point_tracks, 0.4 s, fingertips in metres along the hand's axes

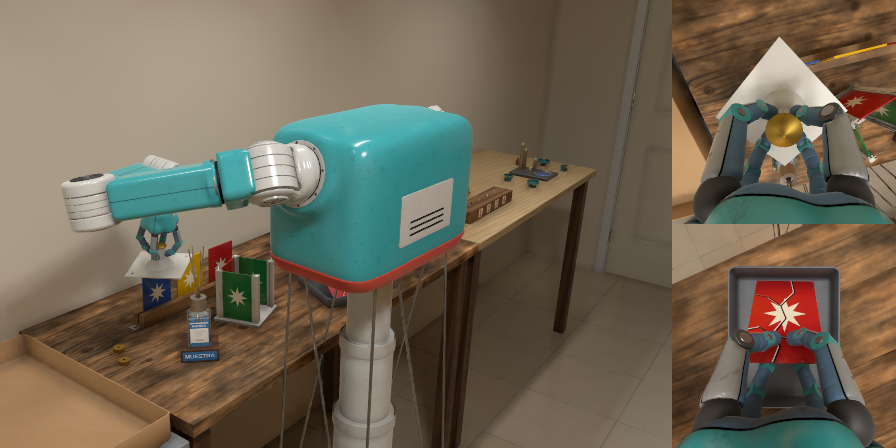R -4 127 1947, 23 96 -14, -92 27 28, 13, tips 0 -14 122, 13 0 123, 0 13 123, -13 0 123. L -412 63 1645, -15 81 57, 9 -57 82, 23, tips 0 18 121, 18 0 121, 0 -19 121, -18 0 120. Base. Camera 829, 3 -94 -33
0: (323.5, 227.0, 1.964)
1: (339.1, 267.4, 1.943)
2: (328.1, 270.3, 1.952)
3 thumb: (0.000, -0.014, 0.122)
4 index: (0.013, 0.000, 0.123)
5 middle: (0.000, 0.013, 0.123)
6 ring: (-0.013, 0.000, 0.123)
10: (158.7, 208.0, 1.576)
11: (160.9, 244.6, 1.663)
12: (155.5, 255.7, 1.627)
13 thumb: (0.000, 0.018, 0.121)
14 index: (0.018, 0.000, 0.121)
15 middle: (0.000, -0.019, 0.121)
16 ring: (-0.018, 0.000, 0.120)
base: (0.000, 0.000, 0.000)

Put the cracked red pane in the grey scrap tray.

0: (324.0, 234.5, 1.968)
1: (341.3, 275.3, 1.956)
2: (322.0, 278.5, 1.972)
3 thumb: (0.000, -0.025, 0.123)
4 index: (0.026, 0.000, 0.123)
5 middle: (0.000, 0.025, 0.123)
6 ring: (-0.025, 0.000, 0.122)
10: (158.7, 207.9, 1.576)
11: (160.0, 246.3, 1.657)
12: (156.4, 253.7, 1.633)
13 thumb: (0.000, 0.009, 0.118)
14 index: (0.001, -0.004, 0.112)
15 middle: (-0.001, 0.001, 0.109)
16 ring: (0.000, -0.004, 0.110)
